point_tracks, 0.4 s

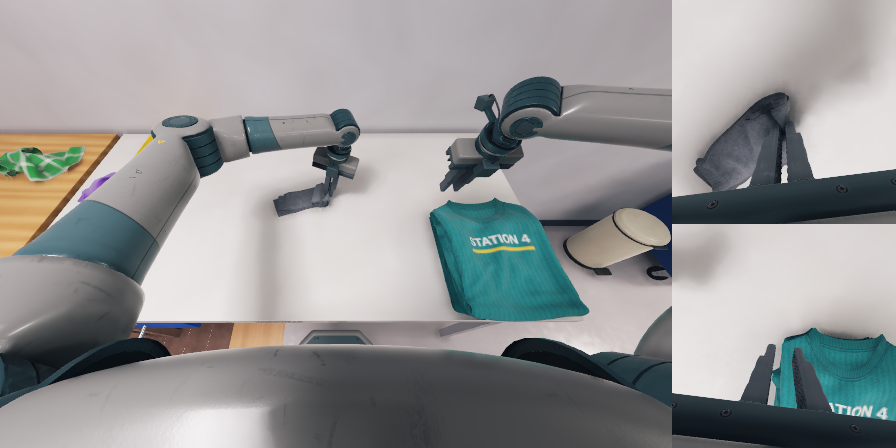R 308 -103 603, 1 31 95, 100 -1 0, 24. L -23 -113 782, -16 49 86, 95 32 0, 7. Base. Head 0 57. Camera 1427, 0 -54 -84
0: (475.9, 159.0, 0.489)
1: (441.2, 184.8, 0.603)
2: (457.7, 184.6, 0.603)
10: (333.6, 166.4, 0.679)
11: (332.0, 191.8, 0.782)
12: (324.6, 189.3, 0.782)
base: (0.000, 0.000, 0.000)
head: (0.000, 1.000)

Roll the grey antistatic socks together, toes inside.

0: (475.8, 159.0, 0.488)
1: (441.1, 184.8, 0.603)
2: (457.6, 184.6, 0.603)
10: (318.2, 156.5, 0.659)
11: (326.4, 184.8, 0.758)
12: (319.1, 184.2, 0.762)
head: (-0.001, 0.999)
